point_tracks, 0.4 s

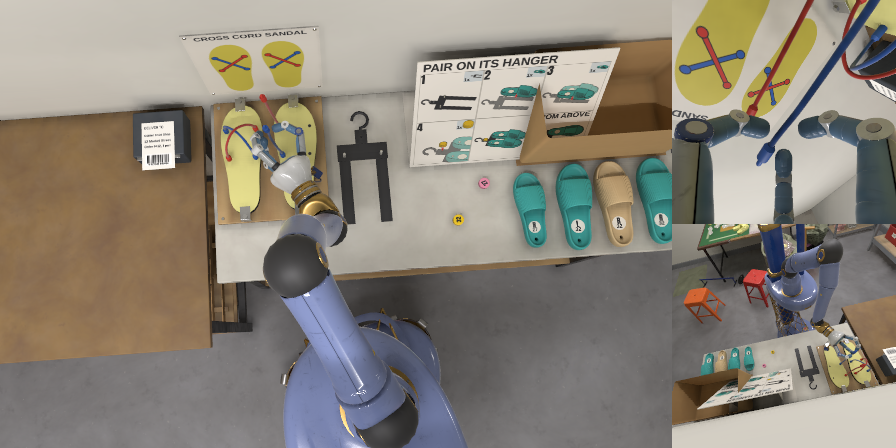R -152 -194 1247, -55 -81 20, -83 56 -1, 32, tips 0 -24 133, 21 12 132, -21 12 133. Base. Camera 2160, -1 -18 -98
0: (293.7, 176.3, 1.223)
1: (273.4, 124.3, 1.247)
2: (253.2, 138.0, 1.246)
3: (0.000, -0.024, 0.133)
4: (0.021, 0.012, 0.132)
5: (-0.021, 0.012, 0.133)
base: (0.000, 0.000, 0.000)

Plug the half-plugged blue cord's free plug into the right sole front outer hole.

0: (293.7, 176.1, 1.223)
1: (272.0, 125.1, 1.247)
2: (254.7, 136.7, 1.246)
3: (0.000, -0.019, 0.133)
4: (0.017, 0.010, 0.132)
5: (-0.017, 0.010, 0.133)
